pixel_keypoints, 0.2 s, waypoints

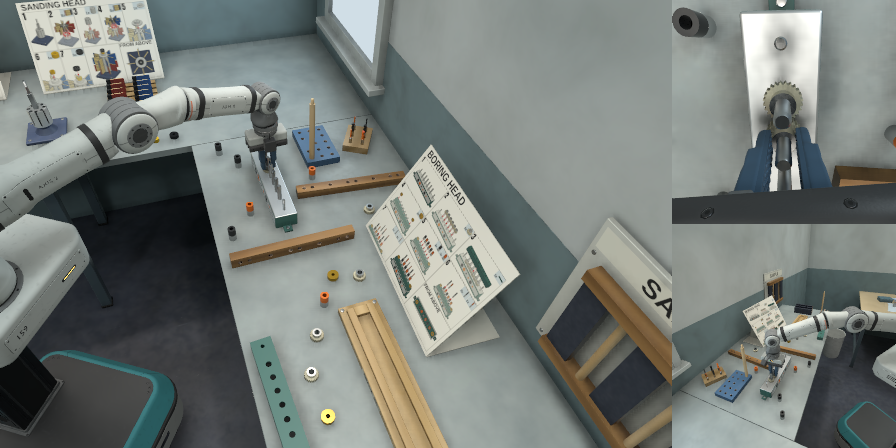R -202 -179 1448, -5 68 73, 92 -26 30, 20. Base. Camera 1019, 4 -68 -73

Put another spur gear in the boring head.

R429359500423412499440406501
